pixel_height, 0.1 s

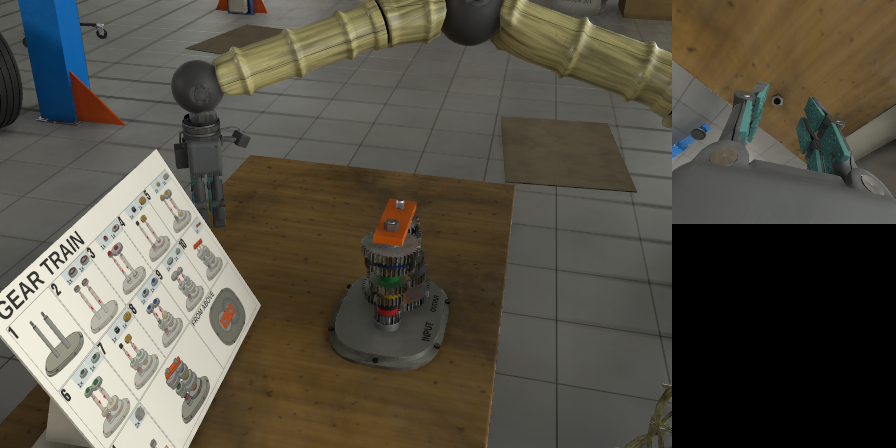R -225 612 1161, 0 100 -1, 26 -1 -97, 50. Base. Camera 688, 0 48 88, 100 -1 0

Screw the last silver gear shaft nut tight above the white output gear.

R202212069500488501500 B500500500
